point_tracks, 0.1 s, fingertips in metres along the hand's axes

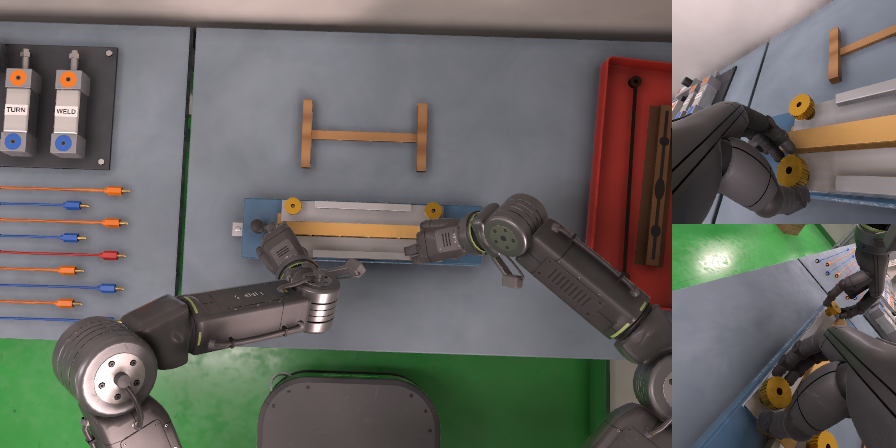R 159 47 1172, 2 11 99, -99 15 1, 32, tips 13 17 105, 20 61 106, 5 62 106, -8 34 56, -18 32 50. L -74 39 1174, 1 12 99, 55 83 -10, 32, tips 13 -17 104, 20 -61 105, 5 -62 105, -8 -34 55, -18 -33 50. Base. Camera 1240, 0 -11 -99
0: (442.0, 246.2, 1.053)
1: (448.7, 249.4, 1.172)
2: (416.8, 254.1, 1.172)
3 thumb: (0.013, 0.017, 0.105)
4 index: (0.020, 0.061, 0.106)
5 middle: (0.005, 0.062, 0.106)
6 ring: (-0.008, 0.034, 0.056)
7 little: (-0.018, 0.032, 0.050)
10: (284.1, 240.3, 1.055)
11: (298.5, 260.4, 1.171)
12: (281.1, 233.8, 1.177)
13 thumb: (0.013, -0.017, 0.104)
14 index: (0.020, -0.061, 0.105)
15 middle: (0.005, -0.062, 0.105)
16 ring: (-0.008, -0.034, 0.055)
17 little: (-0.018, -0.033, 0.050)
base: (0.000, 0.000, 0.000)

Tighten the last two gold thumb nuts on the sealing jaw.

0: (442.6, 247.2, 1.053)
1: (442.2, 244.3, 1.173)
2: (421.8, 260.4, 1.171)
3 thumb: (0.012, 0.022, 0.105)
4 index: (0.020, 0.055, 0.106)
5 middle: (0.005, 0.056, 0.106)
7 little: (-0.017, 0.032, 0.050)
10: (285.3, 241.0, 1.053)
11: (302.2, 253.2, 1.171)
12: (278.3, 241.1, 1.173)
13 thumb: (0.013, -0.021, 0.104)
14 index: (0.020, -0.056, 0.105)
15 middle: (0.005, -0.057, 0.105)
